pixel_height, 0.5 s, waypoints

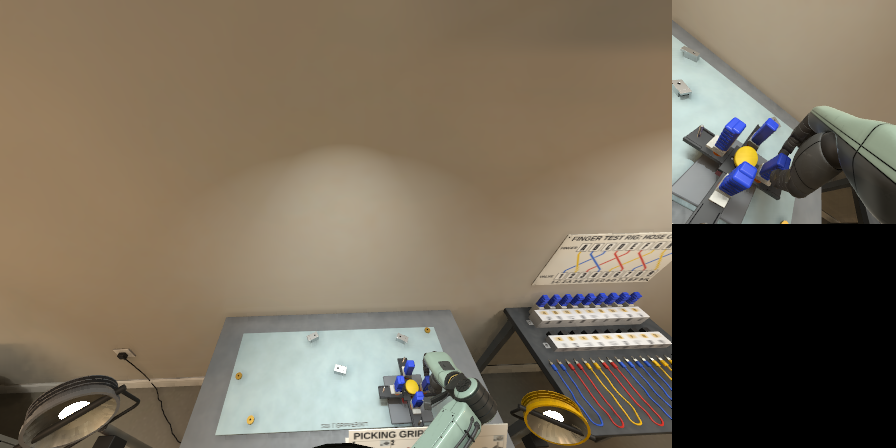R 311 896 339, 4 100 3, -3 -3 100, 11, tips 20 34 149, 22 74 150, 8 54 76, -13 52 68. Base. Camera 1070, 0 60 80, 100 0 0

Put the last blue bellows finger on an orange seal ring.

R428379173500500500502t500499500i500501500m500500500r500500500 B500500500
